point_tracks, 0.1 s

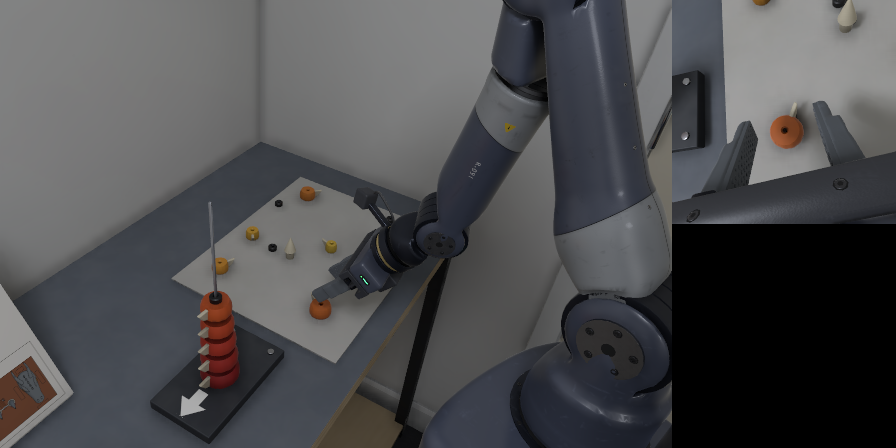R -9 90 874, -67 40 63, 41 -51 76, 51. Base. Camera 661, 8 -80 -60
0: (385.1, 252.7, 0.799)
1: (319.4, 294.9, 0.847)
2: (338.3, 268.0, 0.901)
base: (0.000, 0.000, 0.000)

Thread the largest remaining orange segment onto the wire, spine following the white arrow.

0: (382.3, 256.3, 0.802)
1: (317.0, 298.1, 0.850)
2: (336.0, 271.1, 0.904)
